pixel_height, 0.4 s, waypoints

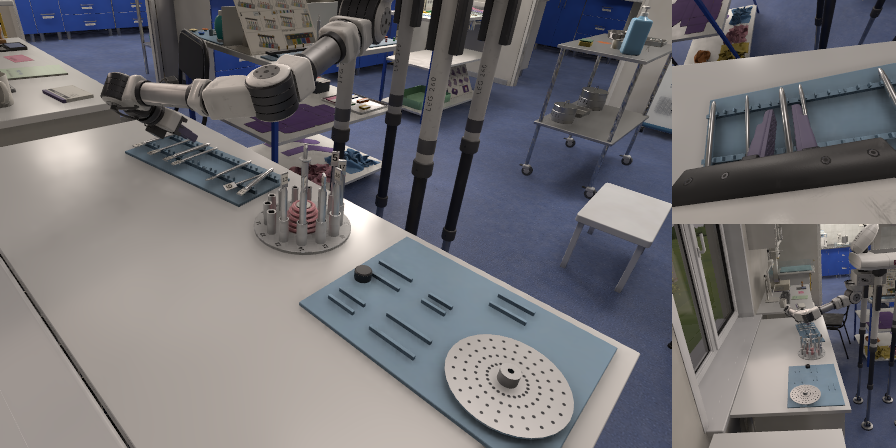R -355 458 1122, 42 66 62, 83 0 -55, 22. Base. Camera 529, 4 53 85, 100 -7 0

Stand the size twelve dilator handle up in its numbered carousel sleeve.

R189148029502503499500 B500500500
